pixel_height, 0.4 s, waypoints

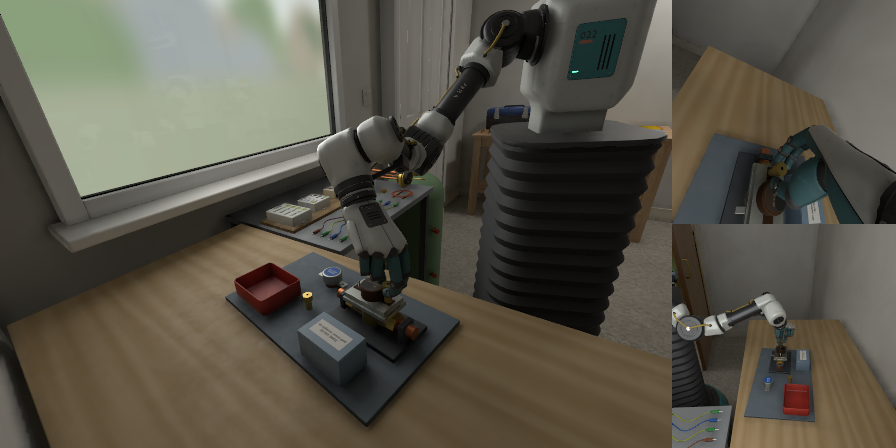R 58 299 426, 0 100 1, 39 1 -92, 18, tips 16 30 124, 25 63 126, 6 62 125, -10 42 56, -22 42 51. Base. Camera 412, -3 40 92, 100 8 0

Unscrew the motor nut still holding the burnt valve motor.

R386282114500598500504t499499501i499503500m500503501r500498506l500499505 B500500500
